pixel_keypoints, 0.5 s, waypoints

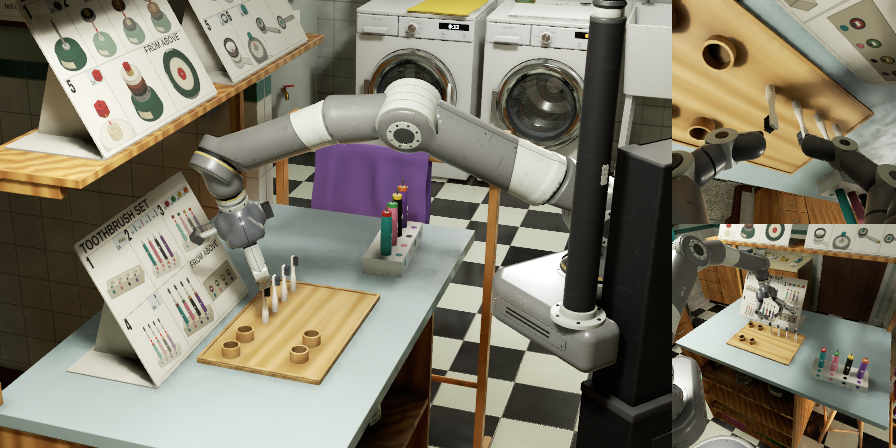R -151 101 2123, 25 79 56, -27 -49 83, 31, tips 0 -28 158, 30 124 157, 0 26 160, -30 125 157. Camera 1867, 0 -92 -38

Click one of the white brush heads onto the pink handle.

R393515501415597498411574501t500500500i500500500m500500500r500500500
